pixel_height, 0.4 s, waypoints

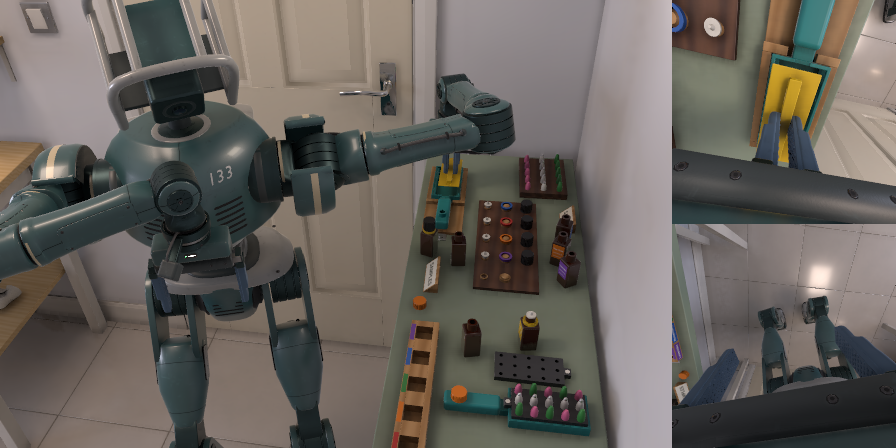R -258 710 747, 0 100 0, -99 0 -12, 110. L 209 886 1334, 0 100 1, -98 0 22, 11. Base. Camera 952, -5 61 79, 100 7 0

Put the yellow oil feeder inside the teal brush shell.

R205297242 L448171054500500501497 B500500500
